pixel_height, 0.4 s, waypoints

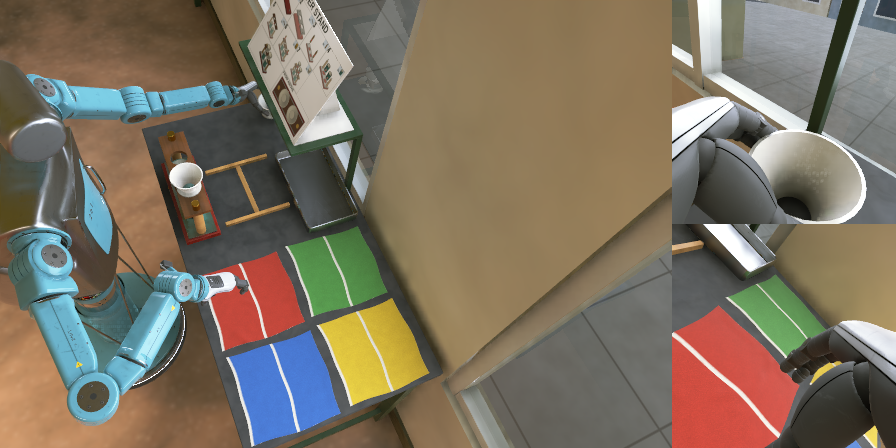R -164 1326 532, 0 100 0, 89 0 46, 87, tips 15 -4 124, 21 97 126, 4 97 125. L -95 1450 1330, 76 64 -10, -12 0 -99, 73, tips 15 -2 124, 21 -90 125, 4 -89 125. Base. Camera 1500, 9 86 50, 99 -10 0

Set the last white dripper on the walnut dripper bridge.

R222294174500500500501t500500500i500501500m500500500 L268102050500500500495t500499500i500501500m500509500 B500500500
